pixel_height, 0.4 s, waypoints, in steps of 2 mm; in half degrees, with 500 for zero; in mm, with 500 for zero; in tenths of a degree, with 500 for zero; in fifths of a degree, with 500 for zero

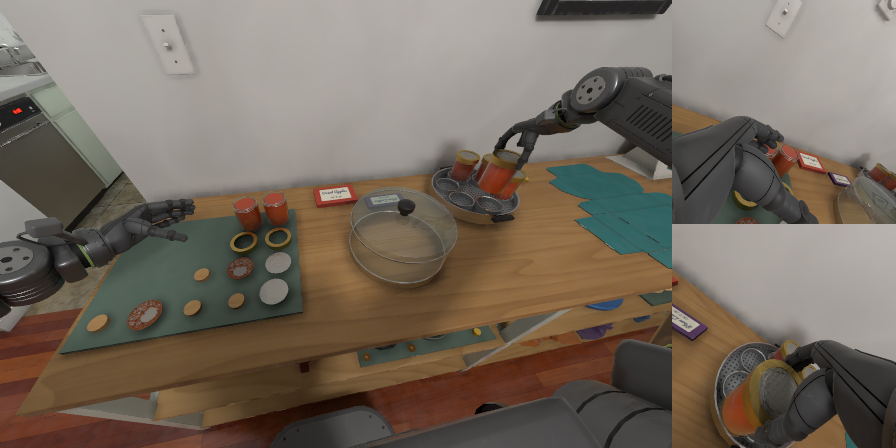R 443 286 526, -1 100 -1, -7 1 100, 67, tips 12 0 105, 20 80 105, 5 80 105, -9 36 47, -18 35 42. L -291 300 311, 91 29 30, 32 -1 -95, 81, tips 12 10 103, 18 -89 104, 3 -90 105, -11 -90 102, -24 -88 85. Base. Head -11 45. Camera 1282, 0 71 71, 100 0 0

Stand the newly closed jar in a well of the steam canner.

R510171465501504498485t503537495i498481500m500481498r500500500l500500501 L184219491500500500500t499500500i500499500m500500501r500501500l500500500 B500500500
